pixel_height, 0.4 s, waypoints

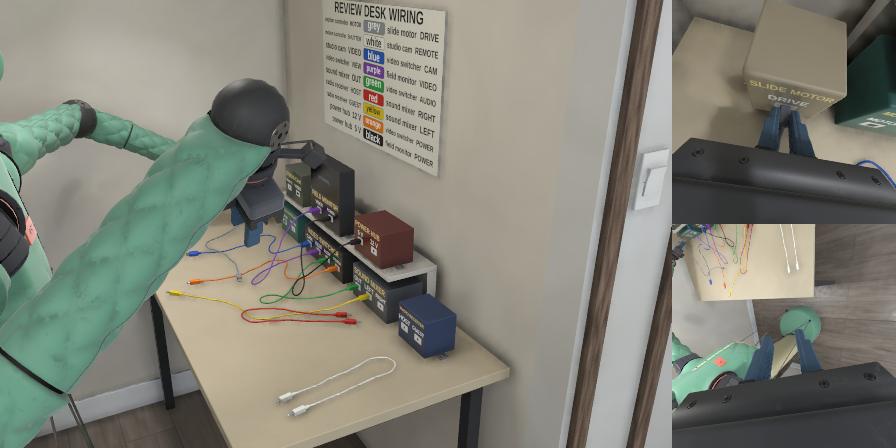R -130 344 811, -15 85 50, 51 50 -70, 30. L -268 838 2165, 63 71 31, 44 0 -90, 14. Base. Camera 890, -1 39 92, 100 1 0

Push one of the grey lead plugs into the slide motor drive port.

R245226546 L265206052501500499514 B500500500
